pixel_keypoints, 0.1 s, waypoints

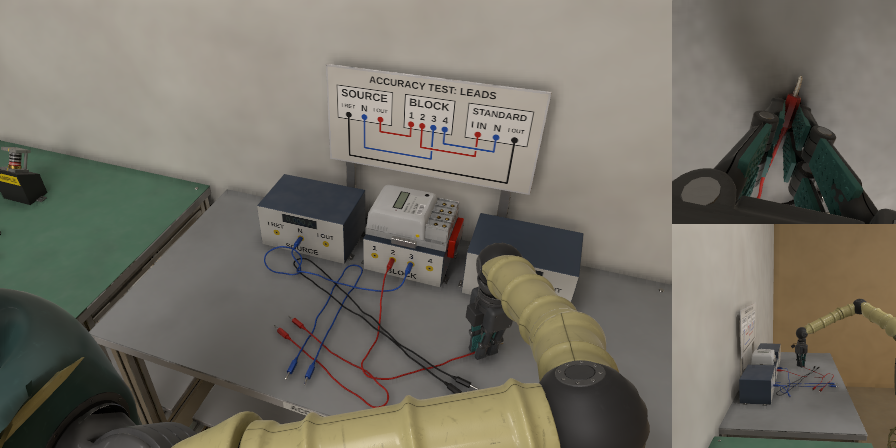R 316 260 1205, 3 79 61, 35 57 -74, 11. Base. Camera 975, -4 -79 -61

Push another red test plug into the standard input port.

R656605484645661481650671488 B500500500
